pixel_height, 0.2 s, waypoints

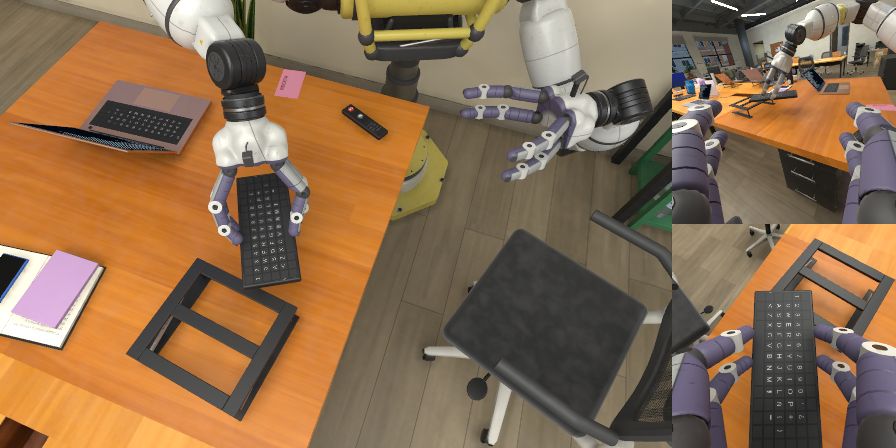R -153 821 480, 10 82 -57, -99 0 -17, 98, tips 29 -62 235, 29 62 235, -29 71 235, -29 -71 235. L 359 746 687, -98 7 -21, -19 17 97, 202, tips 29 117 235, 29 -117 234, -29 -117 234, -29 117 234. Camera 977, 0 86 51, 100 0 0

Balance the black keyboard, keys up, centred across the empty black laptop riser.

R253239160497519501501t500500500i500500500m500442488r500558488 L490131232500500500500
